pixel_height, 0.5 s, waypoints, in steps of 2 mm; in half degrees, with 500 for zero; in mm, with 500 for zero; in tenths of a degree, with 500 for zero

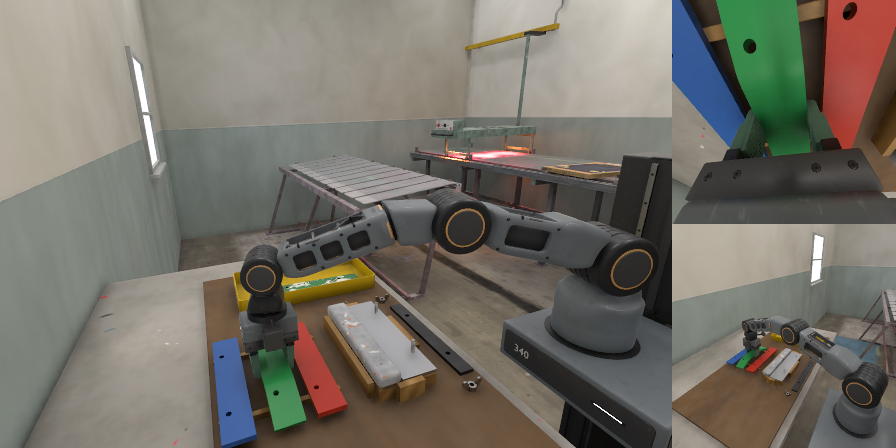R -132 441 557, 0 100 0, 93 0 37, 50. Base. Camera 1404, -1 30 95, 100 3 0

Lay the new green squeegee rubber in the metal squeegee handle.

R270351492500500500499 B500500500
